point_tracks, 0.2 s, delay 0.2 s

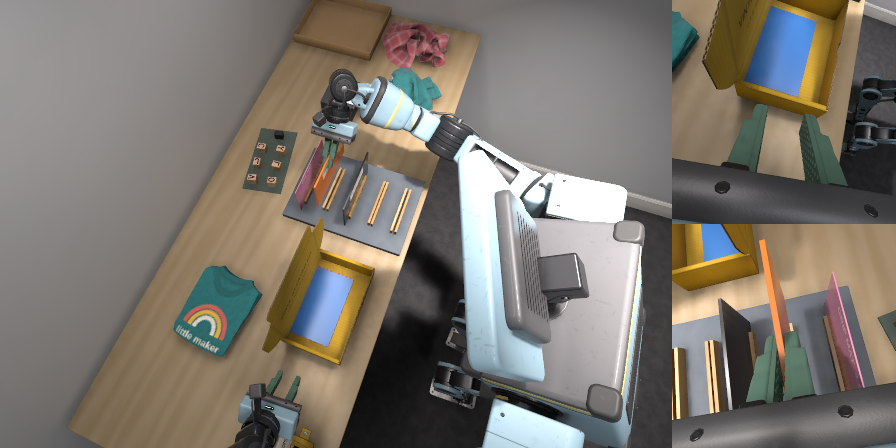R -22 -168 1091, -19 85 49, -93 -32 19, 4. L -105 339 863, 24 -31 92, 96 24 -17, 30. Base. Camera 1126, -5 -39 -92
0: (335.3, 118.9, 1.032)
1: (331.0, 163.0, 1.089)
2: (322.8, 160.5, 1.093)
10: (264.1, 421.8, 0.753)
11: (297.3, 382.9, 0.859)
12: (275.7, 375.8, 0.867)
base: (0.000, 0.000, 0.000)

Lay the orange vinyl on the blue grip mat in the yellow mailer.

0: (347.0, 107.8, 0.969)
1: (338.7, 154.4, 1.028)
2: (331.5, 151.9, 1.030)
10: (264.2, 421.9, 0.753)
11: (297.4, 382.9, 0.859)
12: (275.8, 375.8, 0.867)
